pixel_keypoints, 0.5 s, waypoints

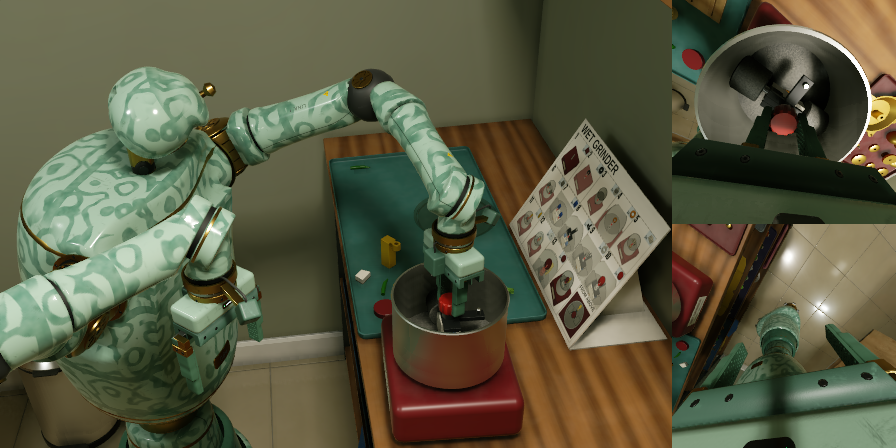R -150 182 1097, 7 82 56, -60 49 -64, 110. L 192 129 1340, 5 82 56, 43 49 -76, 34. Base. Camera 1091, -6 -82 -57

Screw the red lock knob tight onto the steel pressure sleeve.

R376596500 L616527499621625502606603496 B500500500
